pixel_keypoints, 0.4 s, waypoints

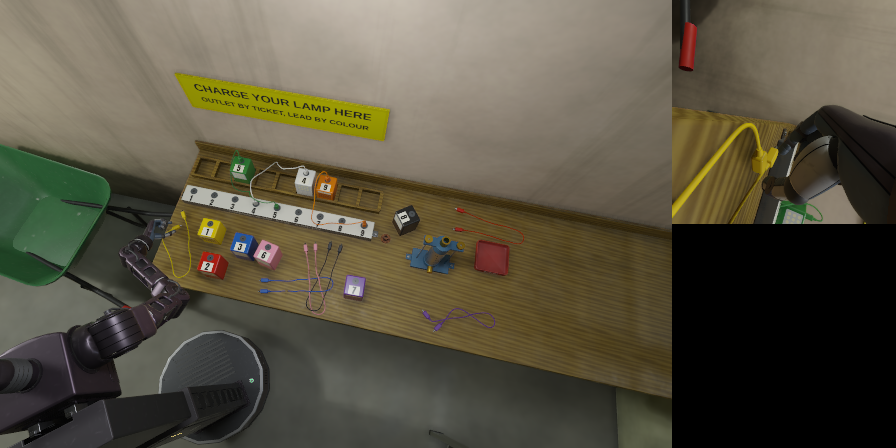R -647 12 1465, 73 -17 66, -49 -81 33, 16, tips 13 19 104, 13 60 105, 5 36 62, -9 34 56, -18 33 50. Base. Camera 1387, -1 -37 -93

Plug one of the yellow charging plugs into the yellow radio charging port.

R306513514340511513337500513t500500500i499500500m500501500r500500499l500500500 B500501500
